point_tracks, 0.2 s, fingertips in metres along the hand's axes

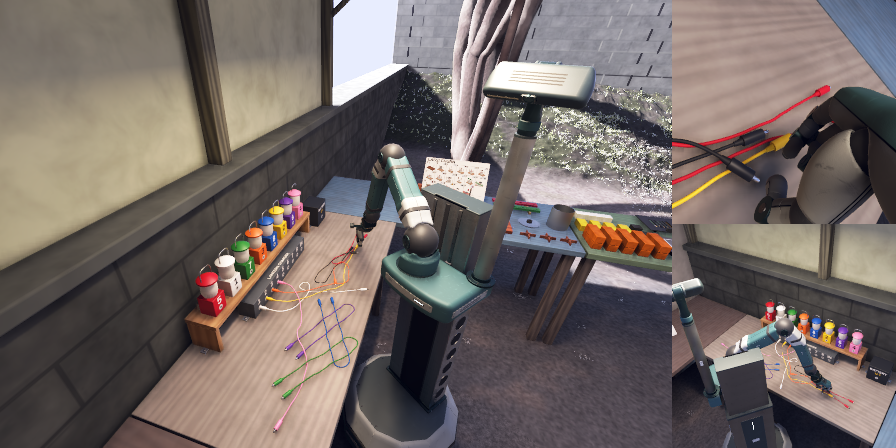R 117 108 1662, -12 93 35, -8 -36 93, 10, tips 17 29 106, 17 65 108, 6 43 74. Base. Camera 1752, 2 -86 -51
0: (360.9, 222.4, 1.619)
1: (358.0, 245.1, 1.648)
2: (357.1, 242.6, 1.676)
3 thumb: (0.017, 0.029, 0.106)
4 index: (0.017, 0.065, 0.108)
5 middle: (0.006, 0.043, 0.074)
base: (0.000, 0.000, 0.000)

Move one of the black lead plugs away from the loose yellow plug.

0: (358.2, 222.8, 1.626)
1: (357.3, 245.8, 1.650)
2: (356.0, 243.5, 1.679)
5 middle: (0.006, 0.044, 0.074)
base: (0.000, 0.000, 0.001)
